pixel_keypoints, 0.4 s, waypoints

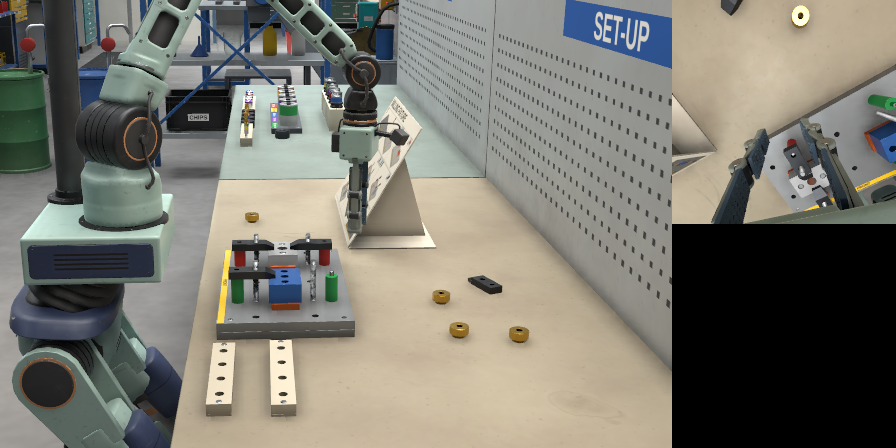R 41 -12 1760, -2 96 29, -19 29 -94, 50. Base. Camera 630, 1 -96 -29

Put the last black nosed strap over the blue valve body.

R586424497593509493573521501 B500500500
